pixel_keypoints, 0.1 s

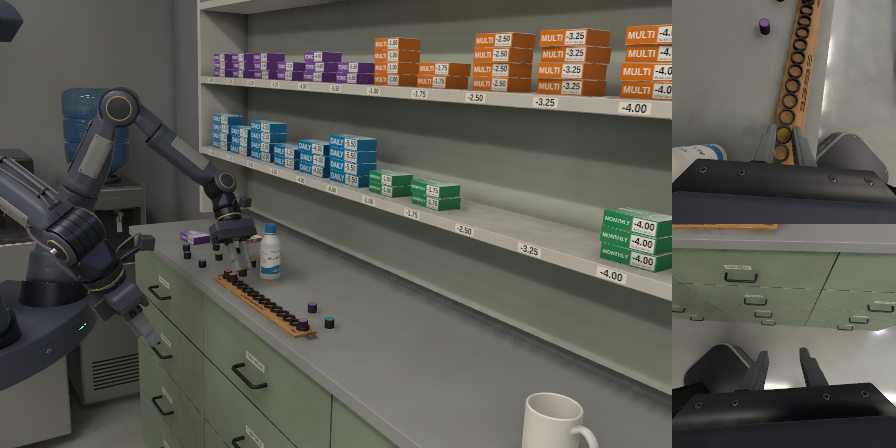R -334 192 1121, 34 78 52, 67 19 -72, 42. L -239 108 1635, 29 94 -19, -78 12 -62, 21. Camera 548, 4 -97 -23

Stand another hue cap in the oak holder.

R275587500 L394499499402566501411563497
